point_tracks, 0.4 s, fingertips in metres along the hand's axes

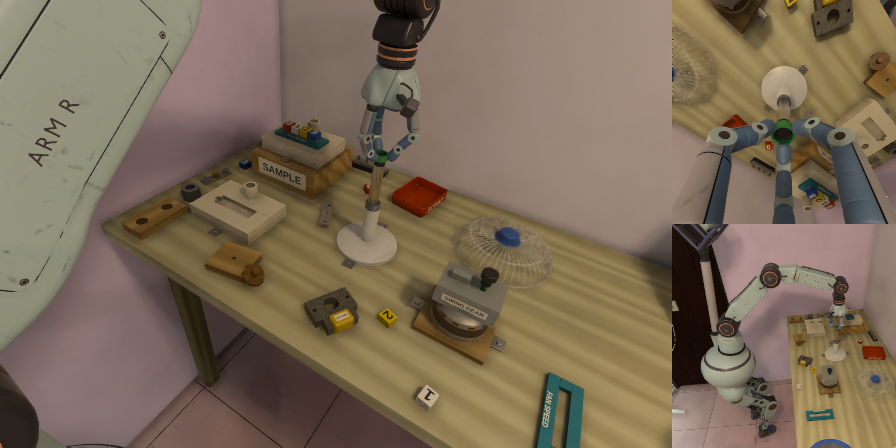R 82 -131 653, -6 77 63, -94 -26 23, 23, tips 0 -19 146, 16 9 147, -17 10 146. Camera 529, 7 -77 -63
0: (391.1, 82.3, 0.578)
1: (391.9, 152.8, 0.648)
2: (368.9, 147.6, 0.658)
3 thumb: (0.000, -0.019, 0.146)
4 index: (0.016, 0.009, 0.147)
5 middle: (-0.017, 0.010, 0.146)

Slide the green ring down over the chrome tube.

0: (385.2, 116.7, 0.613)
1: (382.8, 179.1, 0.685)
2: (368.6, 175.6, 0.692)
3 thumb: (0.000, -0.012, 0.143)
4 index: (0.007, 0.002, 0.142)
5 middle: (-0.009, 0.004, 0.142)
